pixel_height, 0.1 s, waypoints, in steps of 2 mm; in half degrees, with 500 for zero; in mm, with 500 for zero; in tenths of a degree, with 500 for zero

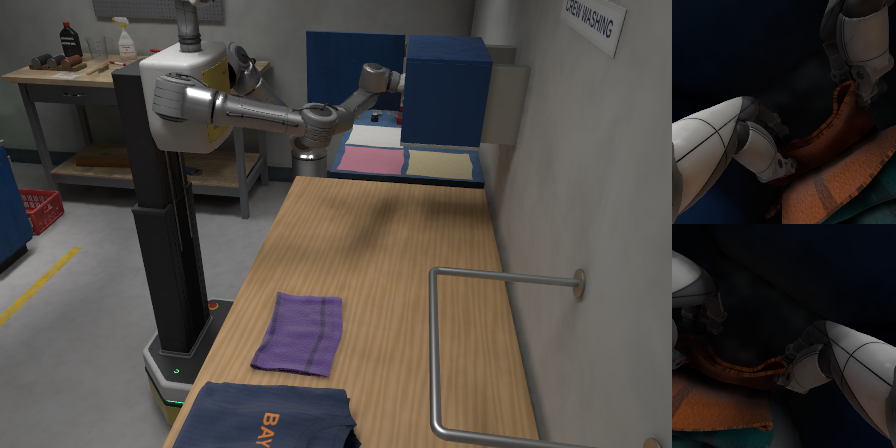R 339 522 1676, 67 74 -2, 73 -66 -17, 0, tips 17 44 135, 27 57 137, 5 47 132, -11 51 132. L 360 538 1806, 77 61 -17, -61 79 4, 25, tips 15 -29 134, 25 -68 135, 7 -71 135, -11 -69 131. Base. Camera 1749, 0 51 86, 100 -1 0

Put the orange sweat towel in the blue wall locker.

R437101613t504534483i493476489m500495497r500501500 L435095604500500500490t501495500i500507500m500505500r500507500 B500500500
